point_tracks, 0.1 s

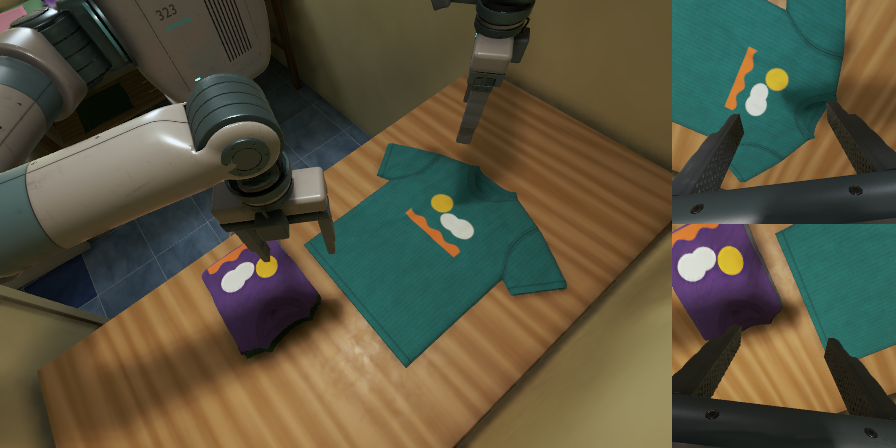R -60 38 512, 11 47 88, 99 -13 -5, 93. L 243 -199 600, 11 47 88, 29 -86 42, 93. Base. Camera 1540, -11 -47 -87
0: (276.3, 208.3, 0.407)
1: (261.5, 251.8, 0.515)
2: (332.2, 242.9, 0.509)
10: (486.8, 54.8, 0.495)
11: (470.8, 93.8, 0.624)
12: (463.3, 137.8, 0.576)
base: (0.000, 0.000, 0.000)

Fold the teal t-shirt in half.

0: (299.1, 222.6, 0.417)
1: (282.5, 257.1, 0.530)
2: (348.5, 259.6, 0.514)
10: (504.4, 69.5, 0.506)
11: (480.3, 105.5, 0.636)
12: (485.1, 148.3, 0.587)
